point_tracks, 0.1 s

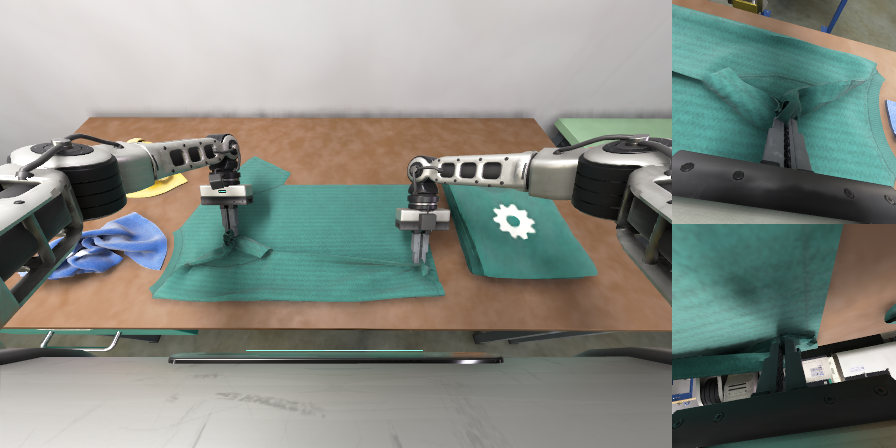R 202 83 546, 0 98 17, 100 0 0, 5. L -272 20 584, 0 97 23, -100 0 1, 3. Base. Head 0 58. Camera 1339, 0 -53 -85
0: (421.2, 208.0, 0.525)
1: (412.6, 257.0, 0.546)
2: (422.9, 257.1, 0.546)
10: (225.5, 184.1, 0.557)
11: (226.2, 230.7, 0.584)
12: (235.2, 230.7, 0.584)
base: (0.000, 0.000, 0.000)
head: (-0.001, 1.011)

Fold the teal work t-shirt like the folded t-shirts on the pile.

0: (422.0, 208.0, 0.520)
1: (412.8, 257.2, 0.543)
2: (423.7, 257.2, 0.543)
10: (224.2, 183.4, 0.550)
11: (225.8, 230.5, 0.579)
12: (233.7, 230.5, 0.579)
head: (-0.002, 1.010)
